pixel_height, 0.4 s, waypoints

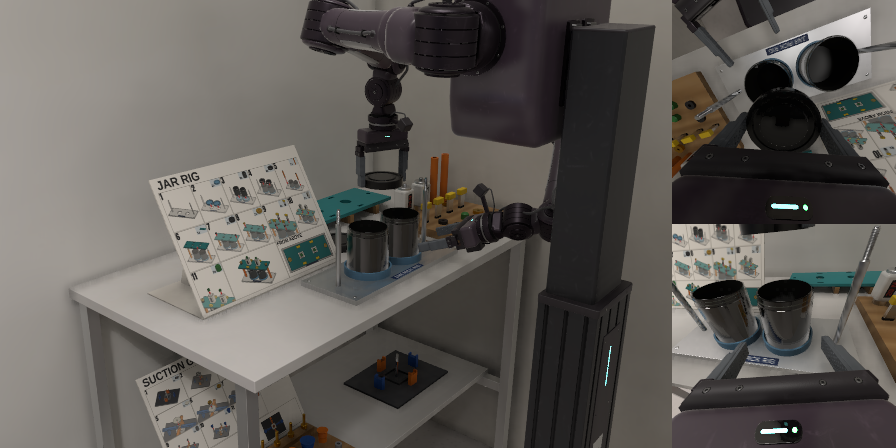R 226 599 1607, -83 35 44, 47 -1 88, 106. L 108 472 1668, 1 100 0, -90 1 -44, 99. Base. Camera 653, 0 33 94, 100 0 0

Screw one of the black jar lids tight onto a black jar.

R431241046501510505500 L393185160500491500486 B500500500
